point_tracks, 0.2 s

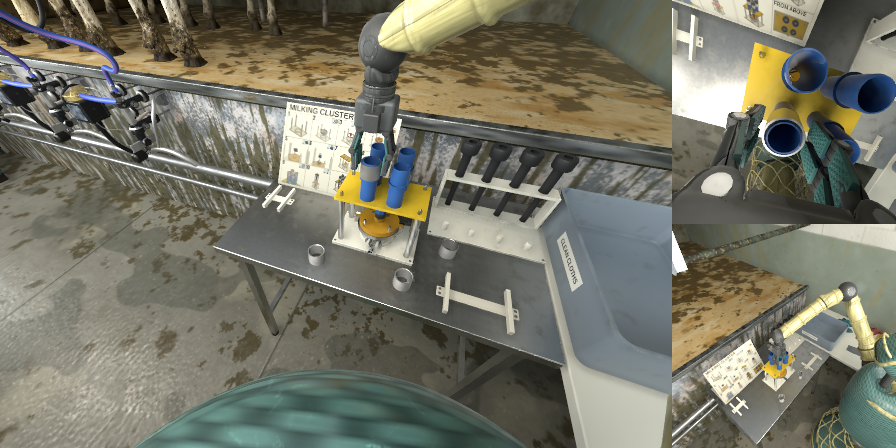R 84 -147 607, 1 70 71, 94 25 -25, 58. Camera 623, 0 -70 -71
0: (375.8, 109.2, 0.522)
1: (354.6, 157.9, 0.617)
2: (386.7, 164.0, 0.597)

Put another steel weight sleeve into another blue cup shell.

0: (377.3, 97.6, 0.505)
1: (355.2, 149.5, 0.600)
2: (388.3, 155.5, 0.580)
